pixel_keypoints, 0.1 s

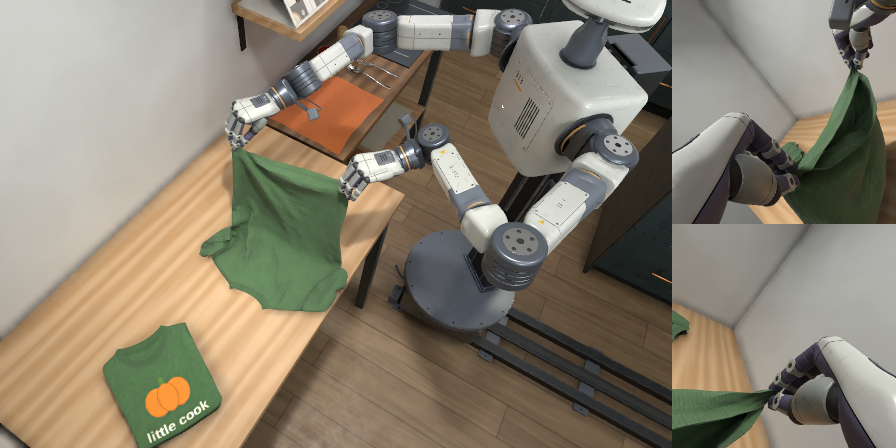R -241 -196 1133, -51 69 52, -68 4 -73, 0, tips 17 41 126, 24 54 126, 6 51 127, -13 47 122, -27 48 109. L 24 -87 1082, -56 58 59, 77 12 62, 0, tips 15 -38 125, 21 -52 126, 4 -52 126, -12 -47 122, -27 -49 110. Base. Camera 1917, 7 -56 -83

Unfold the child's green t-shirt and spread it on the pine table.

R422331486405393486398392486t501534484i495481491m499489494r500500500l500501500 L545401491517454491510452490t504467484i498520491m501511494r500500500l500500500 B500500483
